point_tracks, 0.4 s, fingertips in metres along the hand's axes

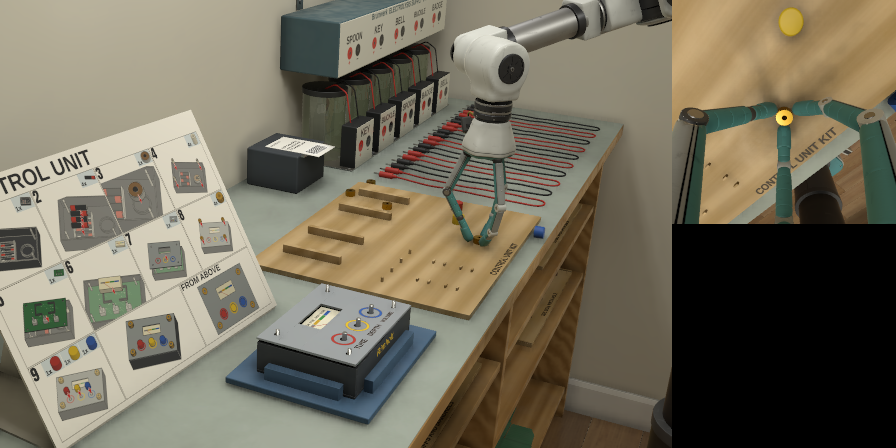R 239 20 1568, -5 93 37, 98 11 -15, 19, tips 0 -15 199, 14 9 199, -14 8 199. Base. Camera 616, 5 -93 -37
0: (485.4, 166.8, 1.523)
1: (466.1, 233.6, 1.571)
2: (489.6, 236.2, 1.565)
3 thumb: (0.000, -0.015, 0.199)
4 index: (0.014, 0.009, 0.199)
5 middle: (-0.014, 0.008, 0.199)
base: (0.000, 0.000, 0.000)

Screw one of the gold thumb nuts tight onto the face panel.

0: (485.3, 166.8, 1.523)
1: (471.7, 234.2, 1.569)
2: (483.8, 235.6, 1.566)
3 thumb: (0.000, -0.010, 0.199)
4 index: (0.010, 0.006, 0.199)
5 middle: (-0.011, 0.006, 0.198)
